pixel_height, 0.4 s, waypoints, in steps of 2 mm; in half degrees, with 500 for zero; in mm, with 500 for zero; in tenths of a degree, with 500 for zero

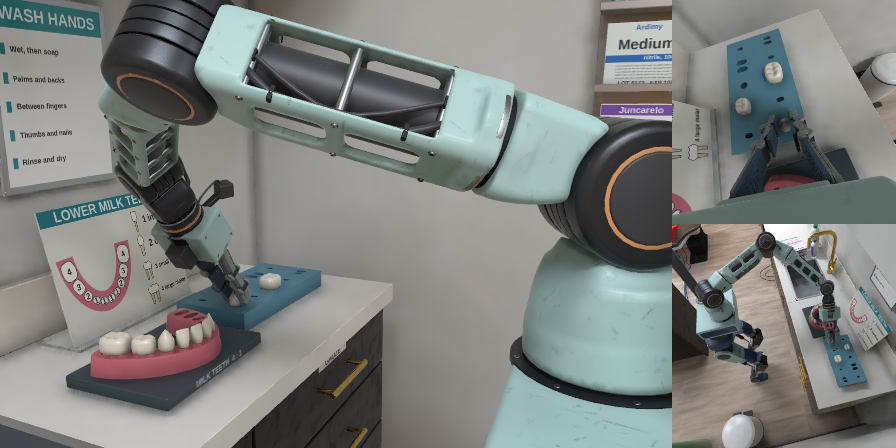R -172 312 943, 28 78 56, 90 0 -44, 20. Base. Camera 1232, 0 21 98, 100 1 0

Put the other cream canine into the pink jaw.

R230259487500487500491 B500500500
